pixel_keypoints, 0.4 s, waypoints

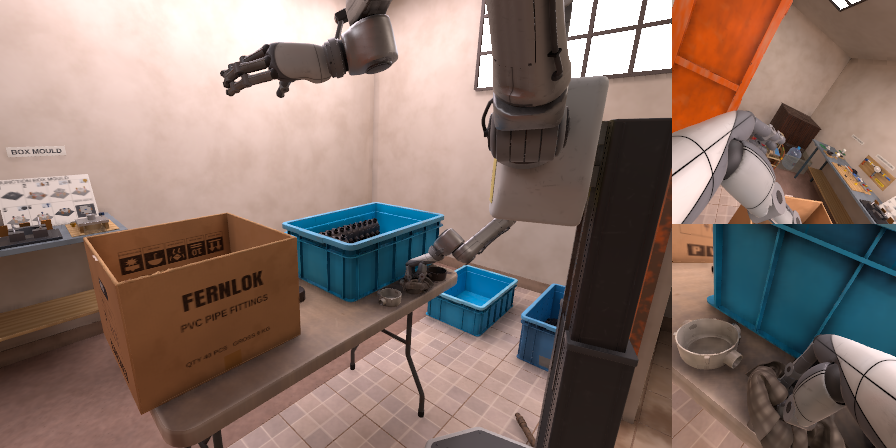R 304 247 1320, -14 99 6, -80 -15 58, 0, tips 16 38 135, 28 52 135, 6 54 136, -11 47 60. L -154 -273 650, -72 21 66, 65 -12 75, 104, tips 9 10 133, 25 -112 135, 7 -113 135, -11 -113 131. Base. Camera 612, -1 -96 -26

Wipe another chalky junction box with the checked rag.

R577549509575595508570593508t505539481i492483492m498481489r500500500 L462236495447296496394278495 B500500500
